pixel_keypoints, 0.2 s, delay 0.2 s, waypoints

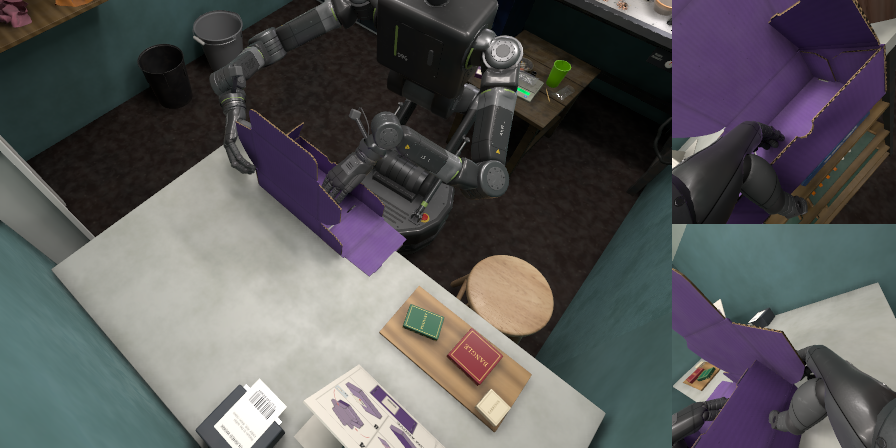R -190 -170 1074, 74 66 13, -57 73 -38, 58, tips 11 12 124, 21 85 126, 4 85 126, -12 87 122, -28 90 109. L 8 -81 1126, -7 53 84, 84 -42 34, 88, tips 16 4 124, 21 -101 125, 4 -97 125, -13 -102 122, -28 -101 104. Base. Camera 1804, 2 -50 -86

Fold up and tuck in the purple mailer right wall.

R404350503447394513415426500t509477498i501509500m500509500r500509500l501506498 L504416512518445509487469516t501500500i500499500m500502503r500500500l500500500 B500500500
